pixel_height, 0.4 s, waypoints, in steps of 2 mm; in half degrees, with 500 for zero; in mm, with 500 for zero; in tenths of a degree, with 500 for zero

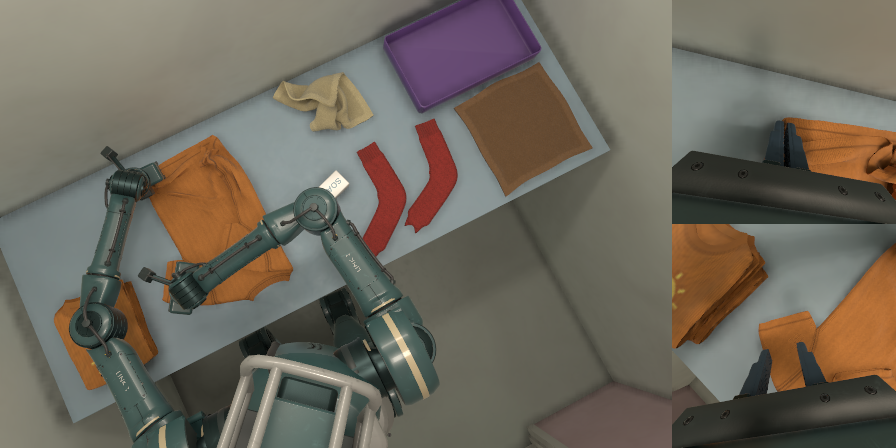R -366 1180 9, -37 93 5, 13 0 99, 36. L -481 1236 289, -17 93 32, 89 1 45, 4. Base. Camera 2061, 0 99 13, 100 0 0

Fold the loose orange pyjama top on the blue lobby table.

R170297426499501501500 L146176413500500500501 B500500500
